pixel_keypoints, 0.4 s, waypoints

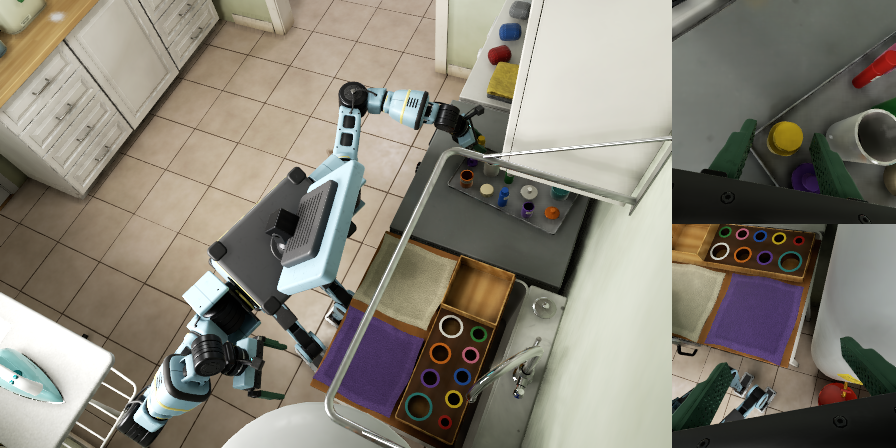R -138 364 1302, 70 35 63, 0 88 -48, 110. L 502 -282 1833, 70 28 66, 11 87 -49, 55. Base. Camera 1596, -16 -47 -87

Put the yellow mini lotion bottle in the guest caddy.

R404704500 L625358501646392501641366501 B499500500
